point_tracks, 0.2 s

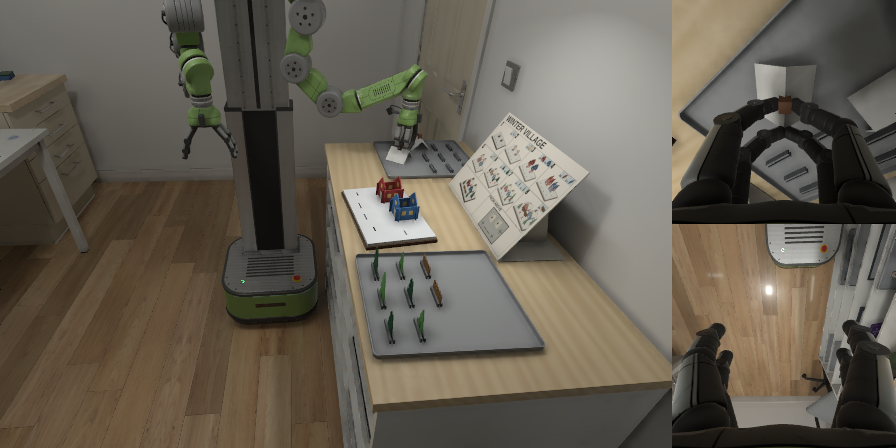R -392 -224 1218, -3 82 57, 99 -4 11, 126, tips 18 -74 147, 18 74 147, -18 74 147, -18 -74 147. L 266 -301 1504, -3 82 56, 55 -46 70, 8, tips 19 13 146, 18 -11 146, -18 -4 143, -18 7 144. Base. Camera 1524, 3 -82 -57
0: (203.3, 113.6, 1.150)
1: (185.4, 151.8, 1.210)
2: (233.5, 150.8, 1.226)
3: (0.018, -0.074, 0.147)
4: (0.018, 0.074, 0.147)
5: (-0.018, 0.074, 0.147)
6: (-0.018, -0.074, 0.147)
10: (408.0, 114.6, 1.437)
11: (405.3, 144.0, 1.514)
12: (402.3, 146.3, 1.495)
13: (0.019, 0.013, 0.146)
14: (0.018, -0.011, 0.146)
15: (-0.018, -0.004, 0.143)
16: (-0.018, 0.007, 0.144)
base: (0.000, 0.000, 0.000)

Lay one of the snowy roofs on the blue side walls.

0: (203.2, 113.6, 1.150)
1: (185.4, 151.8, 1.210)
2: (233.4, 150.9, 1.225)
10: (409.0, 109.1, 1.419)
11: (405.9, 139.5, 1.494)
12: (403.7, 141.1, 1.480)
13: (0.019, -0.005, 0.138)
14: (0.018, 0.015, 0.133)
15: (-0.018, 0.015, 0.133)
16: (-0.018, -0.012, 0.134)
